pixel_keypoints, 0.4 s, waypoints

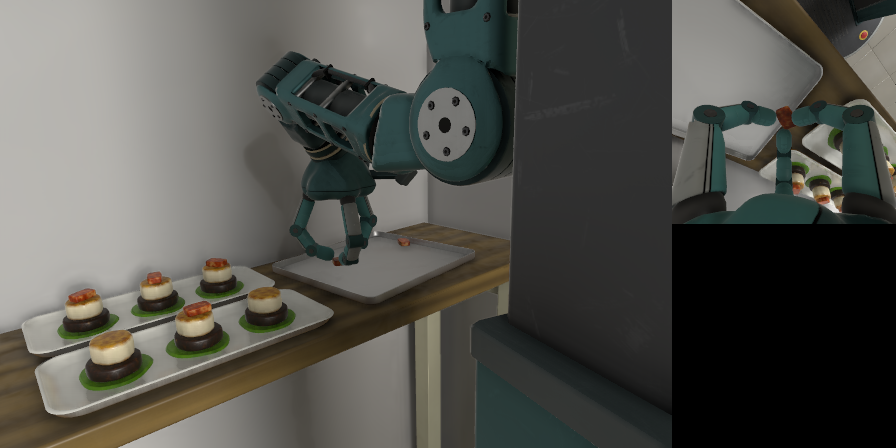R 7 51 673, 5 97 24, -68 21 -70, 21, tips 0 -19 136, 16 9 136, -15 9 136. Base. Camera 255, -5 -97 -24

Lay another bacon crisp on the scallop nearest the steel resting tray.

R452407404466543411451555403t500501499i499500499m501499499 B500500500
